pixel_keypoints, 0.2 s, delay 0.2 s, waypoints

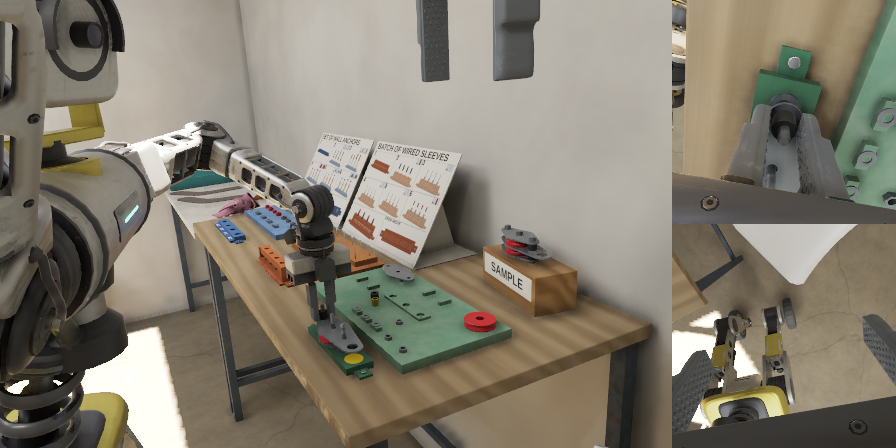R 88 -108 347, 9 96 27, 18 25 -95, 110. L -25 164 974, 8 96 28, 91 -19 36, 21. Base. Camera 1308, -9 -96 -27

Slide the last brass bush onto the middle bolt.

R625073497 L480536499497622500474631498 B500500500
